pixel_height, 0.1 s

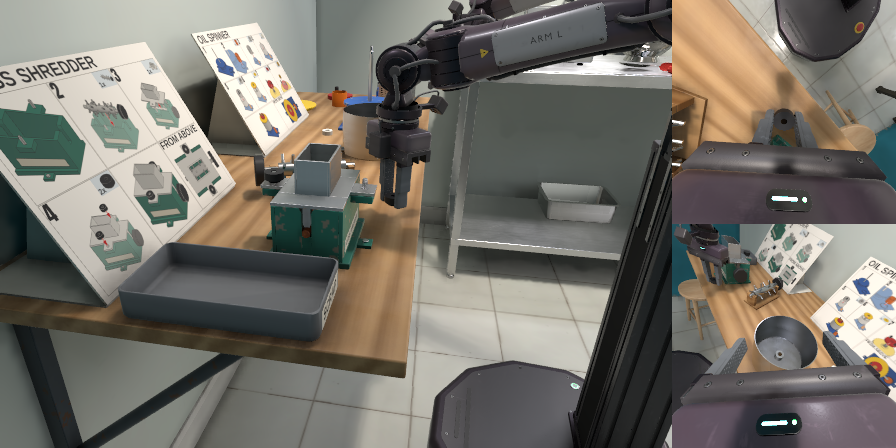R 180 167 1176, -72 41 -56, -69 -35 63, 110. L 99 312 758, 0 100 0, 52 0 -86, 28. Base. Camera 351, 0 43 90, 100 -1 0

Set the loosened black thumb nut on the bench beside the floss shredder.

R412070184 L393203026500514500489 B500500500
